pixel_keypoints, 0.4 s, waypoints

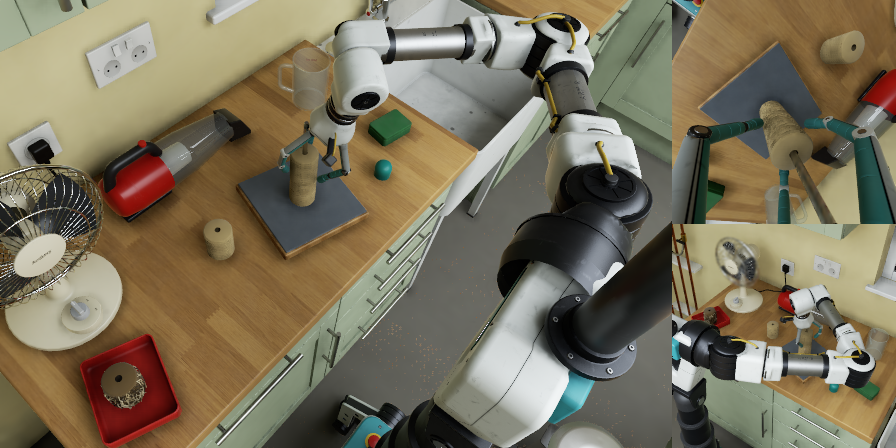R -63 -122 1104, -35 36 86, -75 -66 -4, 71, tips 0 -42 199, 35 21 199, -37 21 199. Camera 995, 9 -55 -83

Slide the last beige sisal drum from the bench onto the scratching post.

R494339452492411457455362457t500500500i501500501m500500500
